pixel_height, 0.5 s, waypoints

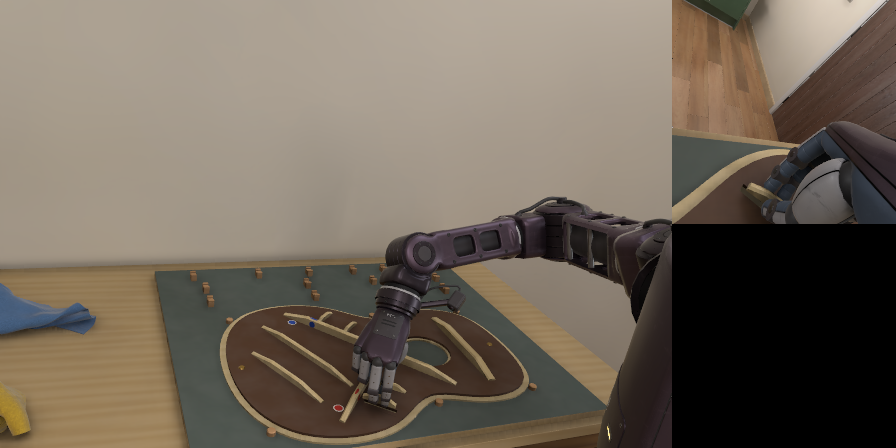R 131 519 723, -2 100 -4, -36 -5 -93, 3, tips 13 29 104, 20 45 105, 6 46 105, -8 34 52, -18 33 47. Base. Camera 558, 5 35 93, 99 -13 0

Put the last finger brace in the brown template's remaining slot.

R380396036498503498497t500504499i499497499m500499499r500500501l500500500
